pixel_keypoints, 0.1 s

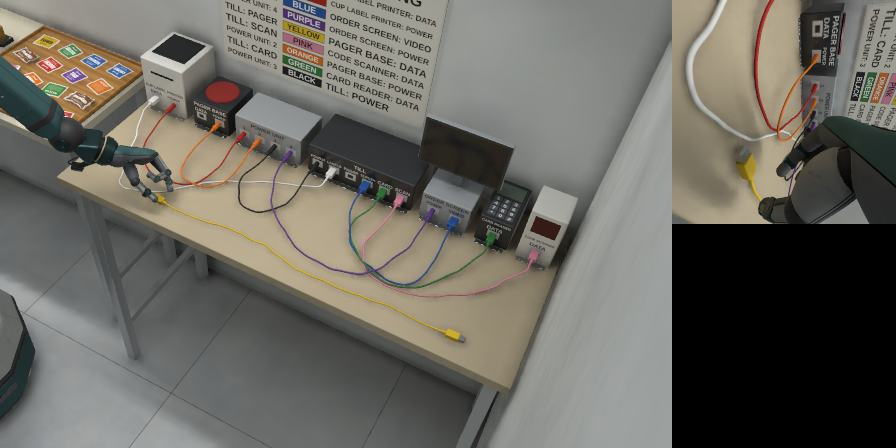R -400 -74 1583, 52 83 20, 65 -53 54, 16, tips 15 25 124, 15 69 126, 6 44 74. Base. Camera 2039, 6 -67 -74

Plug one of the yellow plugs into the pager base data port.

R295383502317457501332442504t500500500i500500500m500500500
